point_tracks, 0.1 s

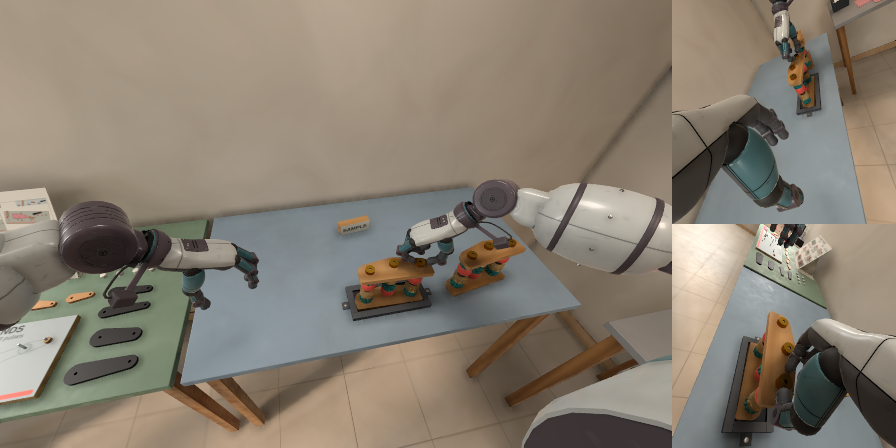R 230 104 724, 0 71 70, -99 -11 12, 15, tips 24 33 133, 26 83 135, 9 54 93. L -233 142 571, 0 72 69, -81 41 -42, 79, tips 22 -8 153, 34 -107 155, 9 -108 155. Camera 1528, 0 -72 -70
0: (430.0, 230.5, 0.640)
1: (425.8, 261.7, 0.722)
2: (412.5, 260.1, 0.726)
3: (0.024, 0.033, 0.133)
4: (0.026, 0.083, 0.135)
5: (0.009, 0.054, 0.093)
10: (208.0, 253.1, 0.488)
11: (203.4, 301.0, 0.550)
12: (248.5, 277.4, 0.592)
13: (0.022, -0.008, 0.153)
14: (0.034, -0.107, 0.155)
15: (0.009, -0.108, 0.155)

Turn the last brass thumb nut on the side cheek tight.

0: (429.0, 230.7, 0.641)
1: (424.0, 260.1, 0.728)
2: (412.5, 262.6, 0.722)
3: (0.024, 0.035, 0.133)
4: (0.026, 0.082, 0.135)
10: (208.0, 253.0, 0.488)
11: (203.4, 300.9, 0.550)
12: (248.5, 277.4, 0.592)
14: (0.034, -0.108, 0.155)
